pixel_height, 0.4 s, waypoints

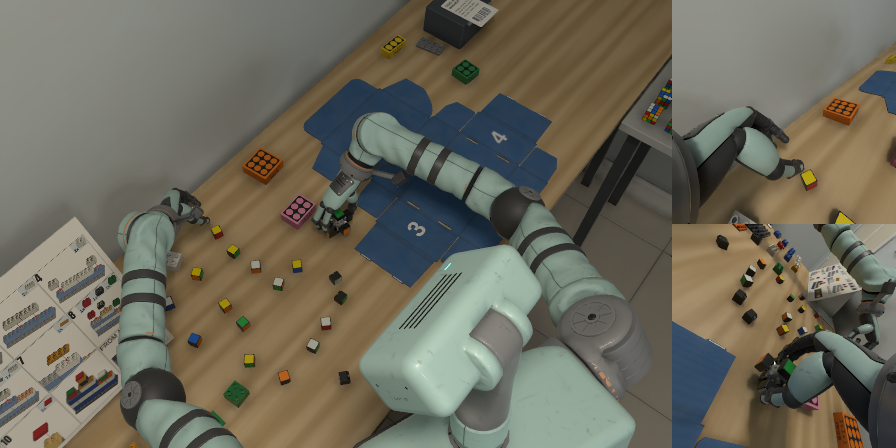R -5 1142 739, 1 100 0, -81 0 -59, 50, tips 13 9 105, 20 71 106, 6 71 105. L -272 1117 742, 51 82 27, 48 -1 -88, 18, tips 13 -18 104, 13 -61 106, 5 -36 62. Base. Camera 1185, -1 84 54, 100 1 0

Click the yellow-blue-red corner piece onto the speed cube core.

R334218062500534501485t502536489i498481497m499482495 L199211069500500500499t500500500i500501500m500500500 B500500500
